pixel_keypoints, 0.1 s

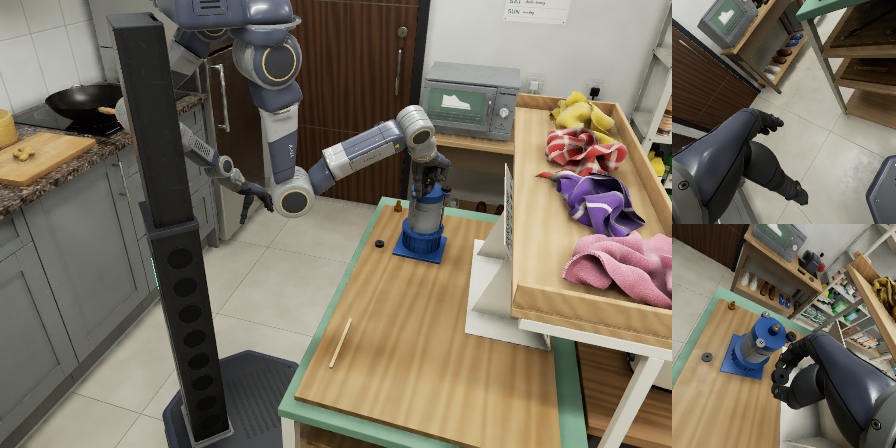R 219 -86 1246, -2 85 53, 59 -42 69, 21, tips 15 29 124, 24 64 126, 6 64 125, -10 42 56, -22 42 51. L -266 -32 1657, -2 85 53, -72 36 -60, 96, tips 15 12 123, 21 -106 124, 4 -106 125, -13 -107 122, -28 -104 102. Base. Camera 1655, 2 -85 -53

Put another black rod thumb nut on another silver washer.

R591365534583432536588427528t500509498i499495499m500496499r500500500l500500500 L418437500 B500500500
